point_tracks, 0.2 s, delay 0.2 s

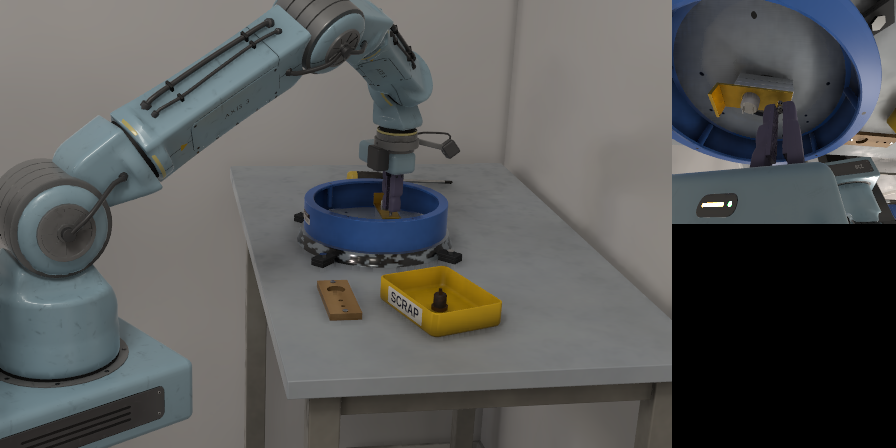R 90 -33 1767, -4 95 31, 51 29 -81, 7. Camera 609, 3 -95 -32
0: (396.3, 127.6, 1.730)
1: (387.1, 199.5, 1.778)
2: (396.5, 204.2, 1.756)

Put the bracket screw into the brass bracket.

0: (396.2, 131.0, 1.732)
1: (388.2, 203.3, 1.777)
2: (395.2, 206.9, 1.761)
